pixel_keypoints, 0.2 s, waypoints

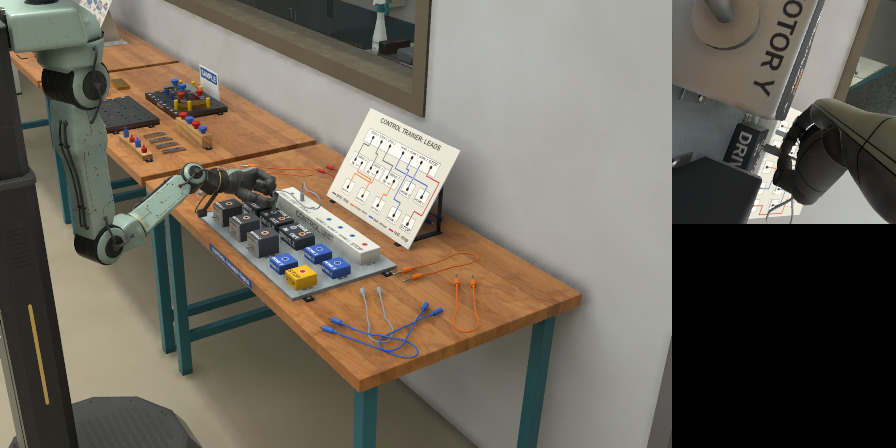R -168 -68 2390, 91 42 -3, 24 -44 87, 0, tips 22 46 128, 26 65 131, 8 52 82, -13 48 73. Base. Camera 1078, 1 -90 -44

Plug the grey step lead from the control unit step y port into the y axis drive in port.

R404440501440470501442465501t502516491i502484490m501500497r500501498 B500500500
